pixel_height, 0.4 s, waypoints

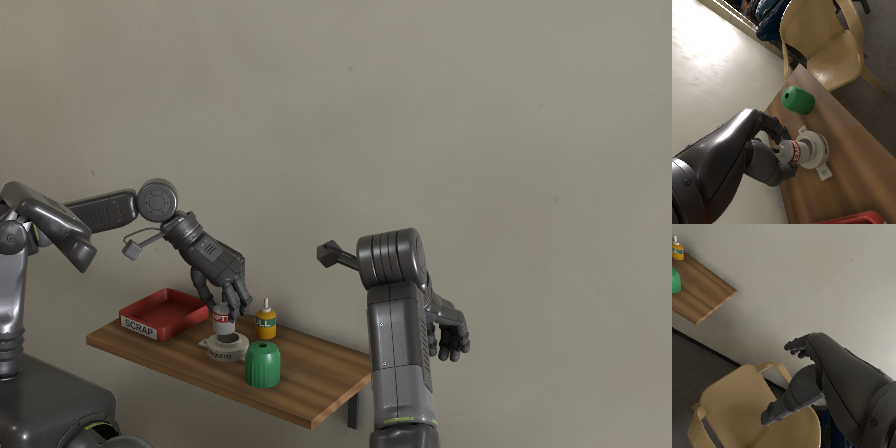R 130 734 1286, 0 100 0, 56 0 83, 96, tips 15 -12 123, 21 106 124, 4 106 125, -13 107 122, -28 104 102. L -161 882 1720, 16 96 25, -85 0 53, 31, tips 15 -23 124, 24 -69 126, 6 -69 125, -9 -41 61, -21 -40 55. Base. Camera 962, 1 38 92, 100 -4 0

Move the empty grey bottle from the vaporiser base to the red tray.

R413365228500500500500 L186286091500500500485t501490498i499506499m500504499r500500497l500500497 B500501500
